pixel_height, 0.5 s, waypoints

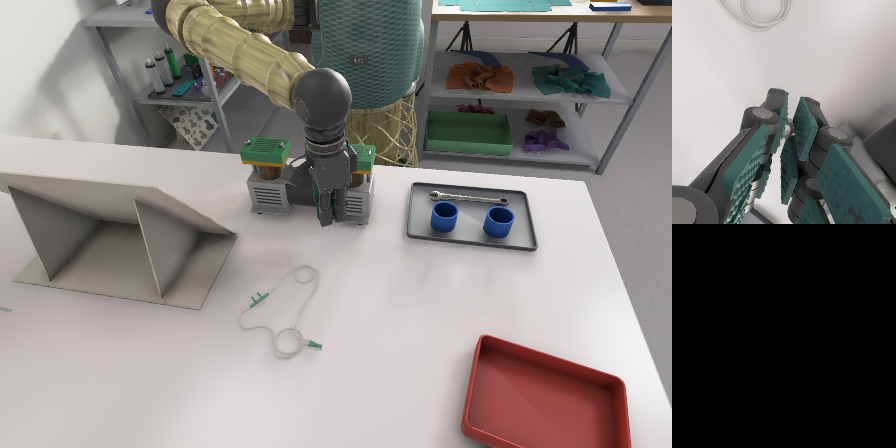R -36 499 528, 0 100 0, -34 0 94, 8. Base. Camera 603, -4 71 71, 100 5 0

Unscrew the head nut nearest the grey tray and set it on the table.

R329243026499572500492 B500500500
